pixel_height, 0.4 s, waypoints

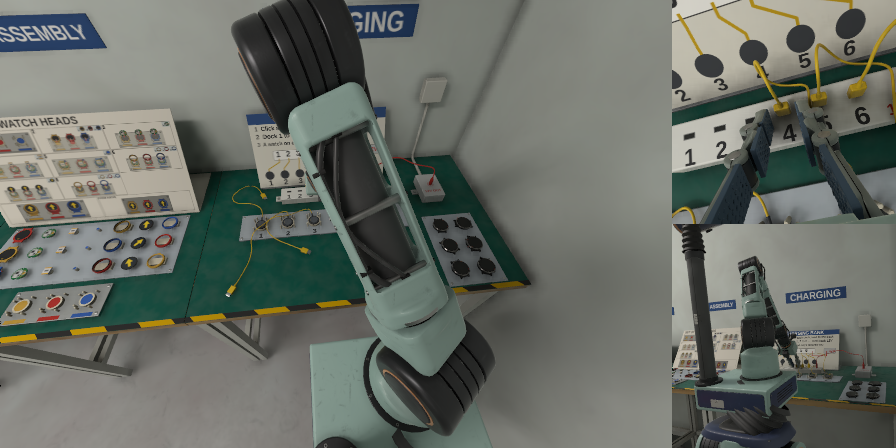R -50 599 613, -8 76 64, 99 1 11, 27. Base. Camera 650, 0 79 61, 100 0 0

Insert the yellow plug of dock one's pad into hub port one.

R321186060499500500500 B499500500
